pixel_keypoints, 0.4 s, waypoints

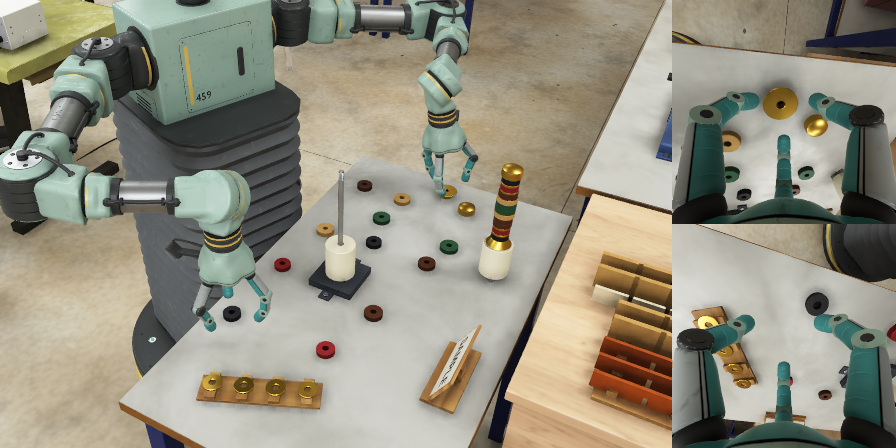R -177 147 1154, 0 79 61, 69 -44 58, 76, tips 0 -45 146, 40 23 146, -40 23 146. L 250 -99 1520, 16 79 59, 98 -21 1, 65, tips 0 40 147, 35 -20 147, -35 -20 147. Base. Camera 888, 1 -79 -61

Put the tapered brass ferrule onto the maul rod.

R390546500375647501416606499t500501500i500500500m500500500 L608371500626429508594446499t500500500i500500500m500500500 B500500500
